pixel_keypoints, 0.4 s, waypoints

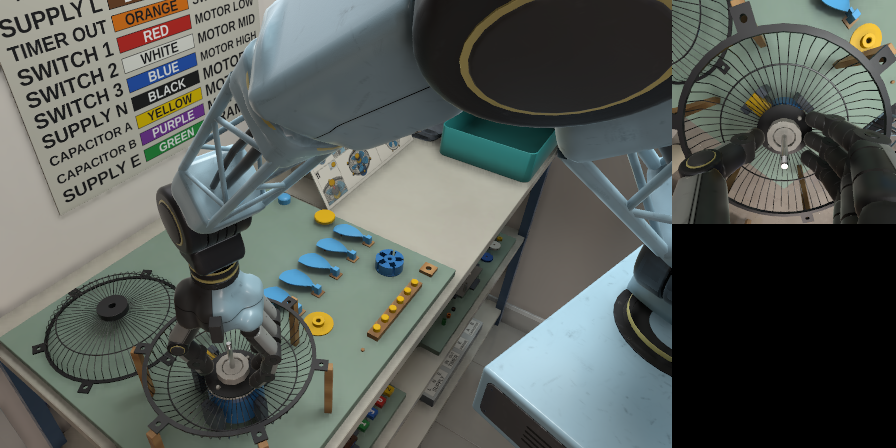R -153 199 768, -2 78 63, 99 -5 9, 53, tips 0 -38 176, 30 36 178, 0 38 178, -30 36 178. Base. Camera 763, 2 -78 -63

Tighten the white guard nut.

R385618500375727473414677526t500499500i500501500m500500500r500501500 B500500500
